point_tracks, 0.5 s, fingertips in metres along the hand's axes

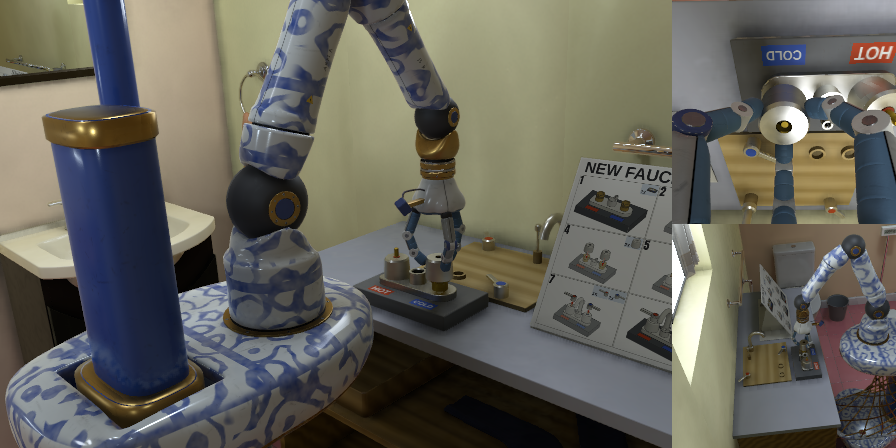R 183 60 1225, 6 96 29, -21 -27 94, 41, tips 0 -29 146, 25 14 146, -24 14 146. Base. Camera 539, -7 -95 -30
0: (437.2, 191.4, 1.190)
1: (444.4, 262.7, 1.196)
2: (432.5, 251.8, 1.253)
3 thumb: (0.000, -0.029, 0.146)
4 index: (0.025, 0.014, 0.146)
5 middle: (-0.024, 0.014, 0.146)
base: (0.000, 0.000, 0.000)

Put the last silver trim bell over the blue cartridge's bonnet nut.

0: (437.4, 203.5, 1.197)
1: (443.2, 272.9, 1.210)
2: (434.2, 264.3, 1.253)
3 thumb: (0.000, -0.016, 0.142)
4 index: (0.009, 0.005, 0.140)
5 middle: (-0.008, 0.005, 0.139)
